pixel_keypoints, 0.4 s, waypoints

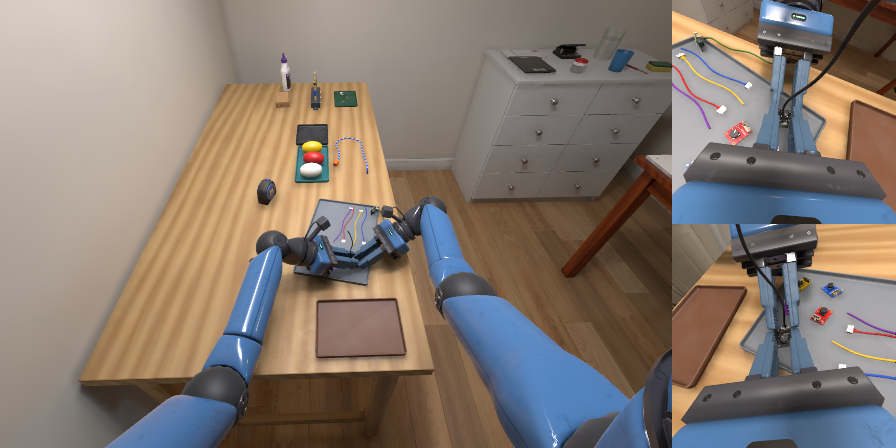R 67 96 863, -80 58 16, -36 -67 65, 21. L 38 94 850, 81 19 56, 30 68 -67, 18. Camera 707, 0 -70 -72

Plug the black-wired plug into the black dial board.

R561514500525557508523548492 L475542499516561496510542502
